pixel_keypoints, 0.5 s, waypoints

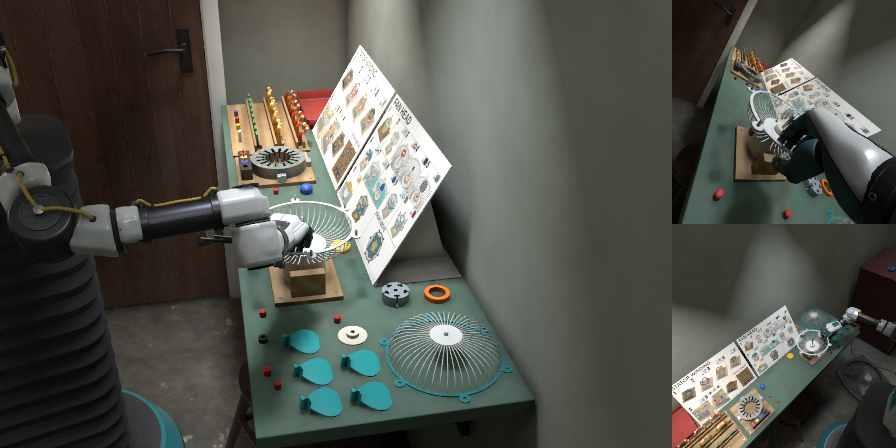R -100 59 1339, 10 57 82, 21 -81 54, 16, tips 15 30 124, 21 61 126, 4 59 125, -12 59 122, -28 70 109. Base. Camera 848, -1 -87 -50

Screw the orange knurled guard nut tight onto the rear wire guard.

R431450464440525464446493469t500496501i500507500m500508500r500509500l500500501 B500500500
